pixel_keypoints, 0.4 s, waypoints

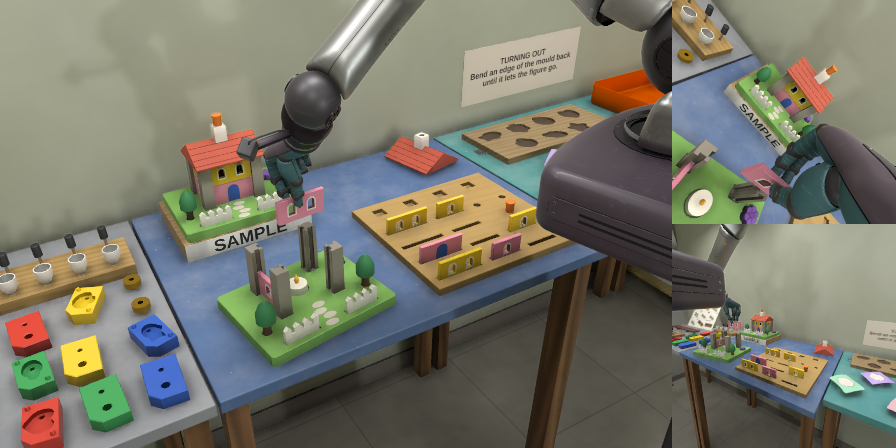R -70 -46 1048, 19 78 60, -58 -41 71, 4, tips 15 36 125, 24 55 126, 6 55 126, -10 41 59, -22 41 54. Base. Camera 671, -4 -85 -52

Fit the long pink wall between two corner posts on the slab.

R417388495438483498432476494t501507498i499497499m499497499r500500500l500500500 B500500500
